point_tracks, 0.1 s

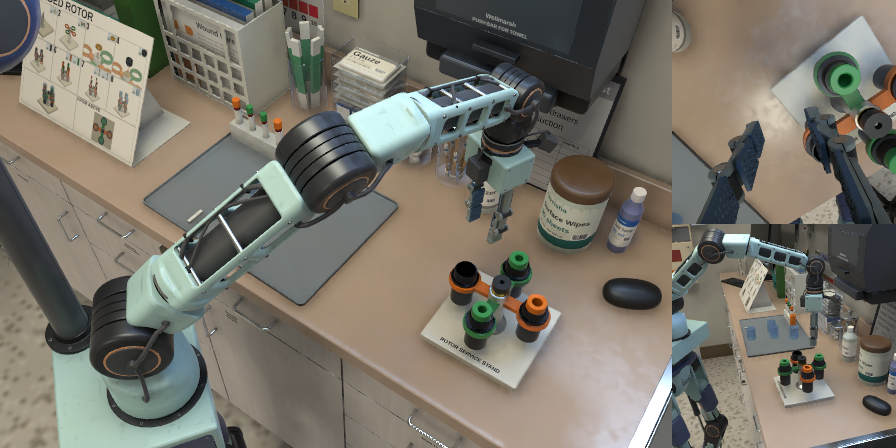R 260 -5 1190, 2 66 75, 50 65 -58, 47. Base. Camera 1077, -3 -66 -75
0: (494.5, 170.9, 1.099)
1: (472.1, 208.0, 1.209)
2: (496.0, 232.7, 1.170)
base: (0.000, 0.000, 0.000)

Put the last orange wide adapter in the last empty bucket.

0: (466.0, 156.4, 1.127)
1: (446.4, 193.8, 1.237)
2: (468.9, 217.6, 1.198)
